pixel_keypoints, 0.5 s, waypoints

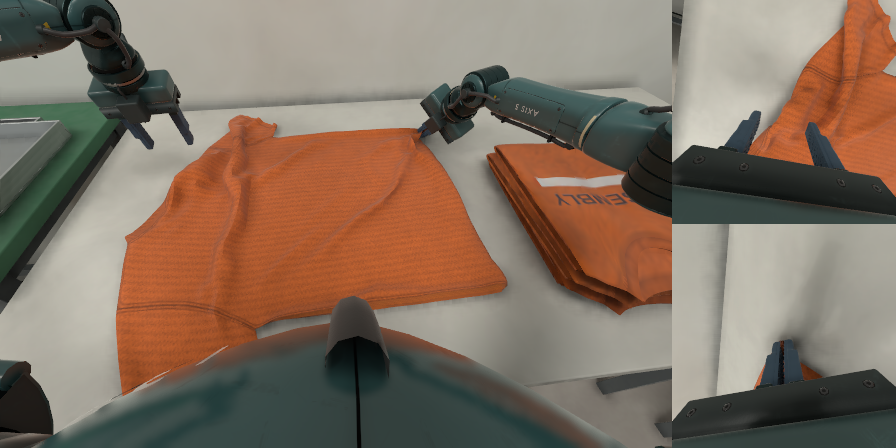R 221 -234 693, -19 3 98, 60 79 9, 4. L -320 -162 529, -2 47 88, 98 -14 10, 63. Base. Head 3 50. Camera 1200, 0 -64 -77

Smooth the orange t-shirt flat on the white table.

R616328500585356501589363500 L297283510354364515313383489 B500500500 E500499
